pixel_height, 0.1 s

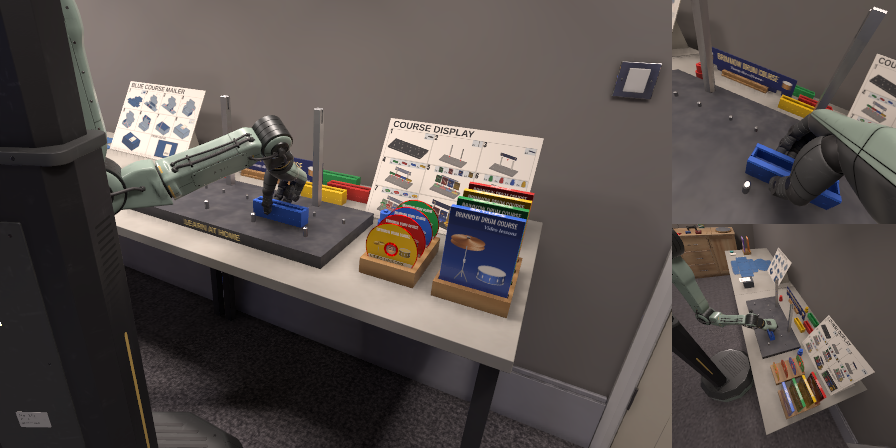R -143 417 1026, -27 95 15, 48 0 88, 30, tips 20 30 149, 31 79 150, 8 80 150, -14 51 67. Base. Camera 485, 2 41 91, 100 -4 0

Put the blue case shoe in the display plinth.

R274206060500502499485t502519495i499489497m500491497r500500500 B500500500
